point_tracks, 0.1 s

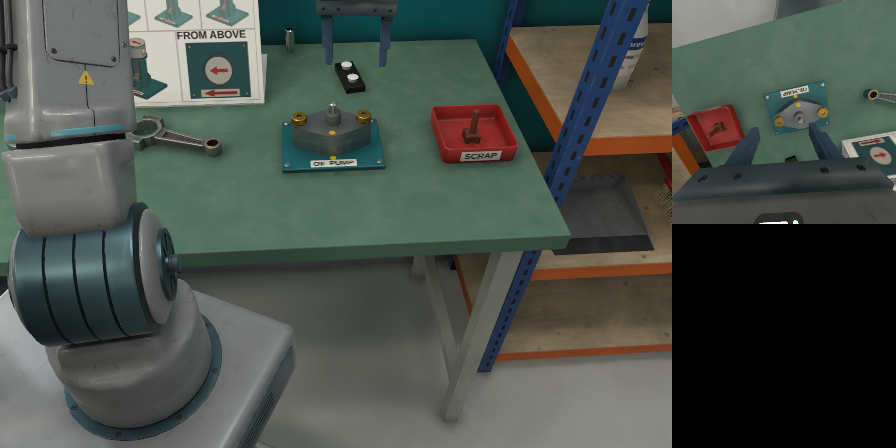R 30 -254 824, 0 68 73, -100 -5 5, 70. Base. Camera 625, 0 -69 -73
0: (357.0, -26.1, 0.736)
1: (384.7, 55.6, 0.821)
2: (325.3, 53.7, 0.826)
base: (0.000, 0.000, 0.000)

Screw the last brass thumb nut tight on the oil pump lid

0: (352.4, -35.0, 0.715)
1: (381.8, 49.2, 0.802)
2: (319.1, 49.0, 0.802)
